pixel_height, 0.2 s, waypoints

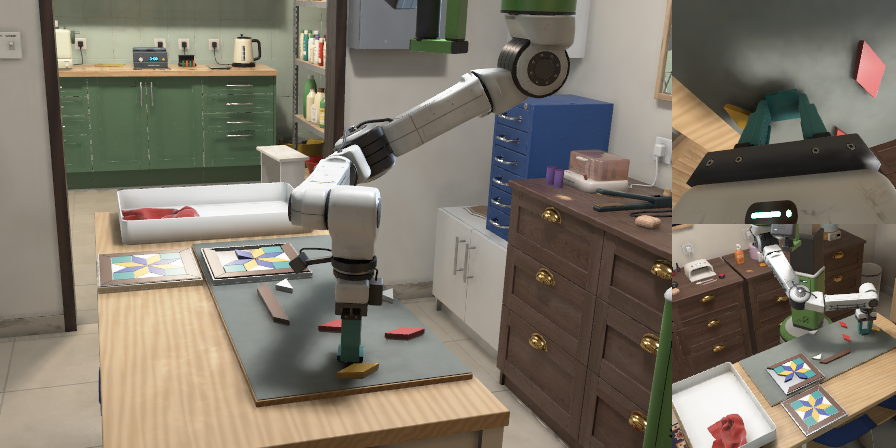R 37 535 1129, 0 100 0, 7 0 100, 40. Base. Camera 565, 1 28 96, 100 -2 0

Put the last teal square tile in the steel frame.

R350339042500500500497 B500500500
